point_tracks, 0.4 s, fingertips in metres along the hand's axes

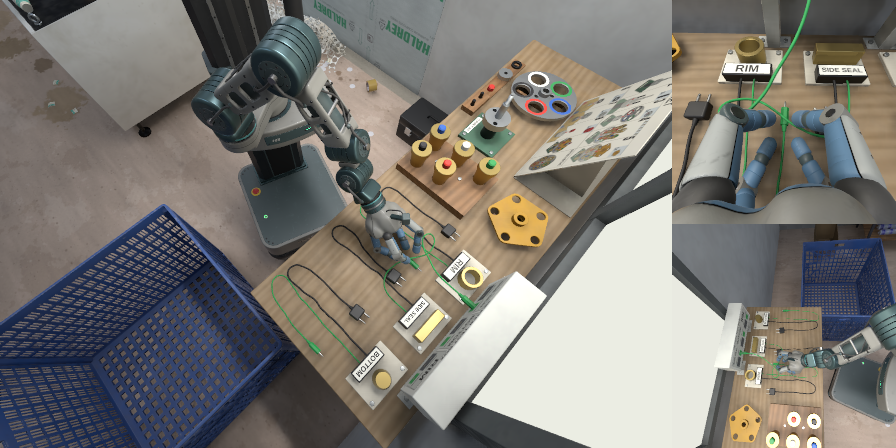R 186 74 832, 54 74 40, -82 37 43, 36, tips 0 -28 157, 27 0 157, 0 28 157, -28 0 157. Base. Camera 834, -2 -39 -92
0: (382.6, 217.5, 0.783)
1: (413.9, 247.1, 0.820)
2: (394.6, 254.1, 0.844)
3 thumb: (0.000, -0.028, 0.157)
4 index: (0.027, 0.000, 0.157)
5 middle: (0.000, 0.028, 0.157)
6 ring: (-0.028, 0.000, 0.157)
base: (0.000, 0.000, 0.000)

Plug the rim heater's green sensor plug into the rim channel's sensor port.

0: (390.0, 225.5, 0.781)
1: (421.1, 254.9, 0.817)
2: (401.5, 261.7, 0.841)
5 middle: (0.000, 0.027, 0.157)
6 ring: (-0.028, 0.000, 0.158)
